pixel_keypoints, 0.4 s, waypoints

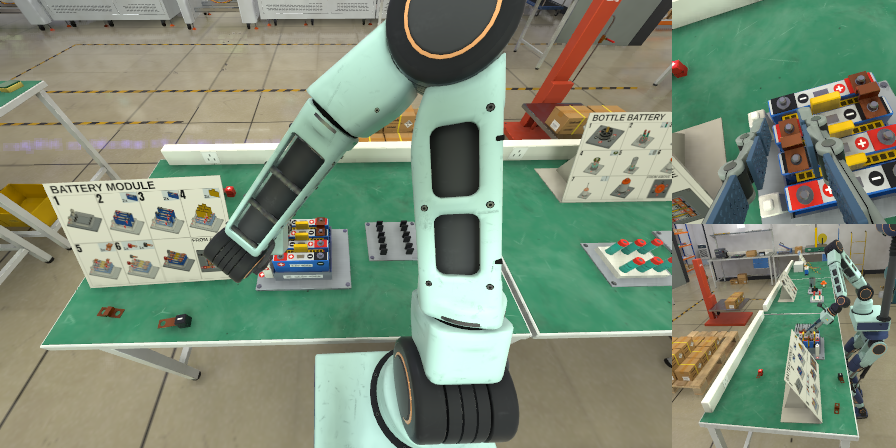R -147 6 653, -1 -12 99, 100 0 1, 31. Base. Camera 1489, 0 -62 -78

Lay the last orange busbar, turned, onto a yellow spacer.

R429510490433499492450499492 B500500500
